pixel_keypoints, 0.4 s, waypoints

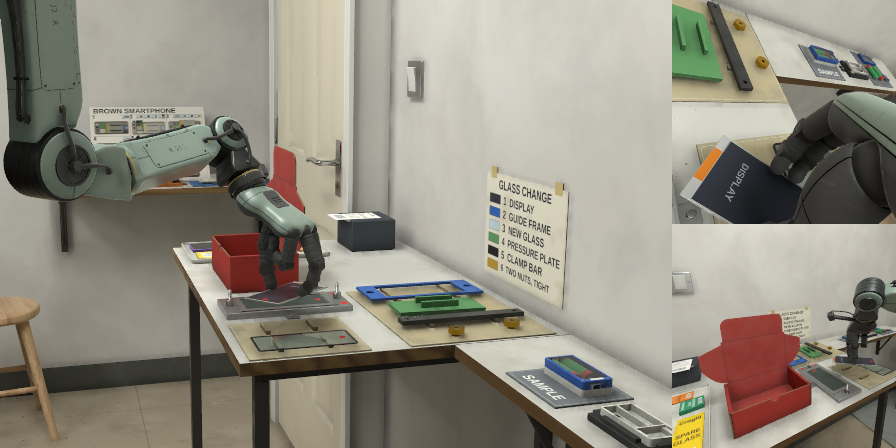R -80 98 1514, -1 99 17, 86 10 -51, 48, tips 19 22 149, 31 88 150, 8 91 150, -13 51 68. Camera 1288, 1 -98 -18

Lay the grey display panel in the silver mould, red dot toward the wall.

R452473514436576505467578523t502510498i499495499m500494498r500499501
